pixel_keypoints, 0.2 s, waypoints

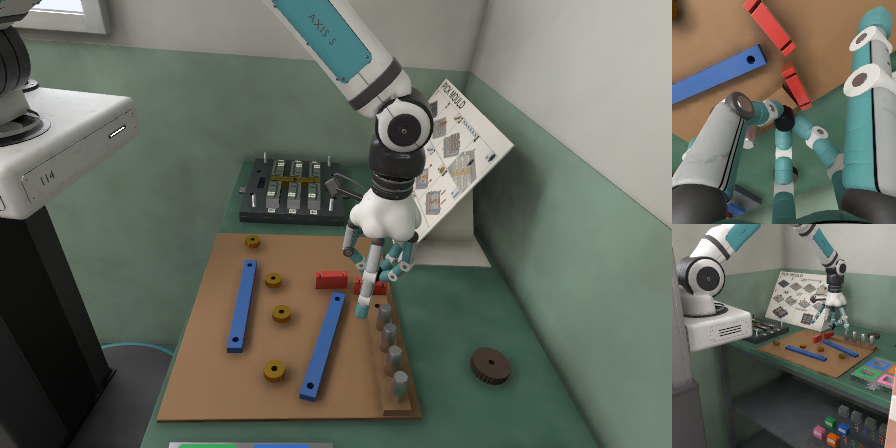R 66 75 645, -8 82 56, 100 6 6, 15, tips 0 -15 146, 95 -31 143, 9 13 146, -9 12 146, -92 -30 144. Base. Camera 502, 8 -82 -56

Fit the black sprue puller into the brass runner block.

R521427620508514610520516608t500521486i505498496m488483487r512484488l502501501 B499500500
